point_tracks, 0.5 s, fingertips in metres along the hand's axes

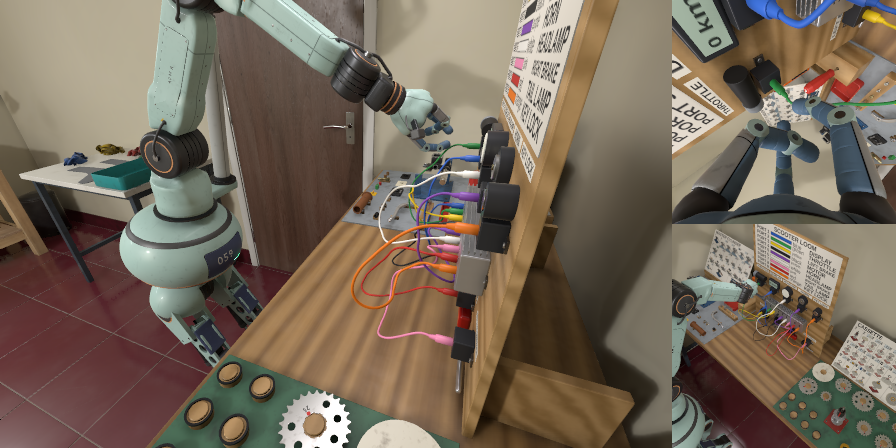R 252 -199 673, 86 33 39, -45 10 89, 28, tips 0 28 103, 17 10 146, -16 9 146. Base. Camera 1305, -4 -88 -48
0: (407.0, 107.9, 0.626)
1: (457.1, 129.5, 0.651)
2: (440.1, 137.5, 0.694)
3 thumb: (0.000, 0.028, 0.103)
4 index: (0.017, 0.010, 0.146)
5 middle: (-0.016, 0.009, 0.146)
base: (0.000, 0.000, 0.000)

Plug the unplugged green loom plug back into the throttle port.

0: (346.5, 96.1, 0.637)
1: (397.8, 118.0, 0.664)
2: (384.7, 126.4, 0.706)
4 index: (0.017, 0.009, 0.147)
5 middle: (-0.017, 0.009, 0.146)
